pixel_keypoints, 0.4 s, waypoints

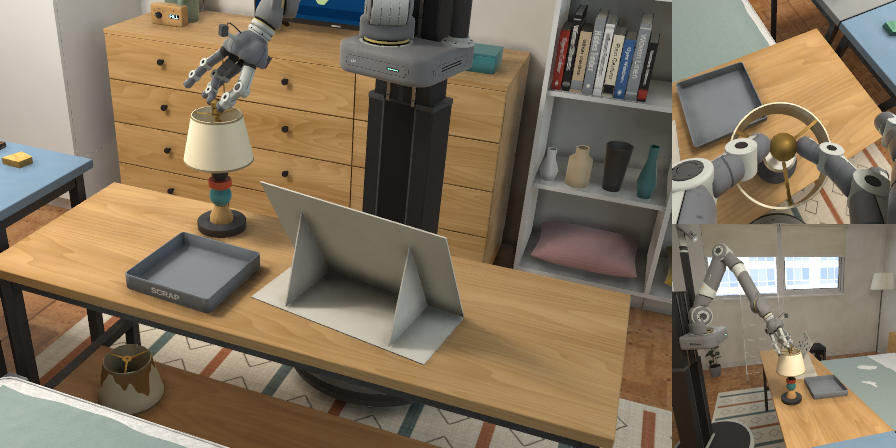R -276 -294 1808, -54 84 6, -59 -43 68, 24, tips 0 -25 176, 30 94 176, 0 22 178, -30 99 175. Base. Camera 940, 3 -88 -47

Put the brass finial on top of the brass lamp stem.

R409246499388316497377305501t500494500i500508496m500505500r500506496 B500500500
